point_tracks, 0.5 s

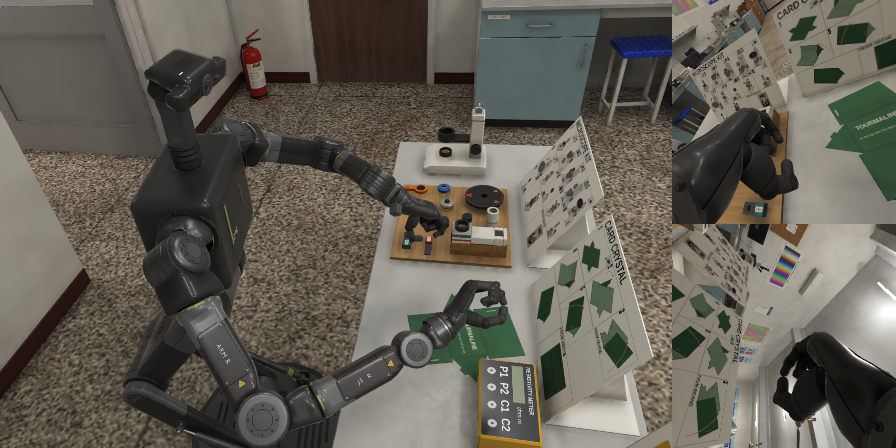R 346 160 1079, 100 4 -6, 7 -90 44, 0, tips 17 36 107, 19 52 108, 6 43 74, -10 40 66, -22 39 60. L 244 42 1429, 19 83 53, -97 24 -2, 15, tips 17 -26 106, 17 -68 108, 6 -44 74, -10 -40 66, -21 -39 60. Base. Camera 1119, -9 -77 -63
0: (447.6, 299.9, 1.086)
1: (508.7, 307.7, 1.074)
2: (508.0, 298.1, 1.083)
3: (0.017, 0.036, 0.107)
4: (0.019, 0.052, 0.108)
5: (0.006, 0.043, 0.074)
6: (-0.010, 0.040, 0.066)
7: (-0.022, 0.039, 0.060)
10: (422.2, 200.4, 1.366)
11: (420.8, 240.4, 1.429)
12: (433.5, 237.3, 1.429)
13: (0.017, -0.026, 0.106)
14: (0.017, -0.068, 0.108)
15: (0.006, -0.044, 0.074)
16: (-0.010, -0.040, 0.066)
17: (-0.021, -0.039, 0.060)
base: (0.000, 0.000, 0.000)

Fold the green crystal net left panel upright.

0: (450.9, 309.9, 1.170)
1: (495.4, 326.2, 1.206)
2: (498.1, 317.6, 1.205)
3: (0.018, 0.043, 0.104)
4: (0.020, 0.047, 0.105)
5: (0.006, 0.043, 0.073)
6: (-0.010, 0.040, 0.065)
7: (-0.021, 0.039, 0.059)
10: (426.1, 230.3, 1.398)
11: (420.7, 263.6, 1.477)
12: (433.2, 261.5, 1.476)
14: (0.017, -0.068, 0.107)
16: (-0.010, -0.041, 0.066)
